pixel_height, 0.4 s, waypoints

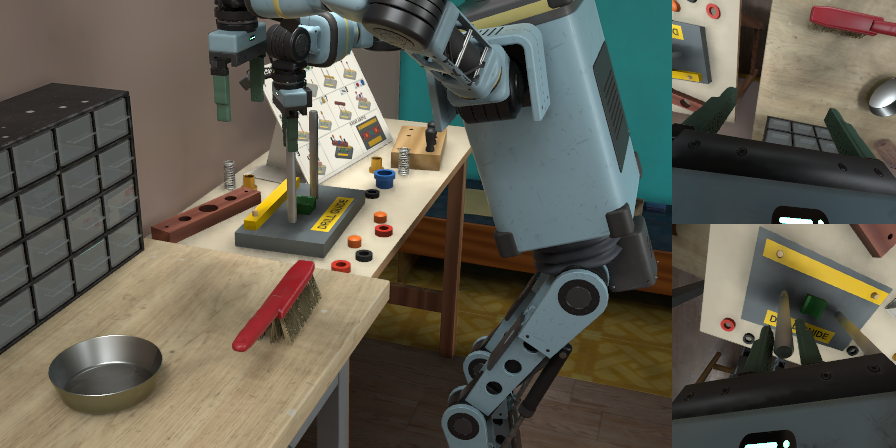R -94 571 1728, 1 100 0, -28 0 96, 28. L -151 382 1358, 0 100 0, -35 0 -94, 110. Base. Camera 786, 0 40 92, 100 0 0

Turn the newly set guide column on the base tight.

R289142216499441500500 L240102404
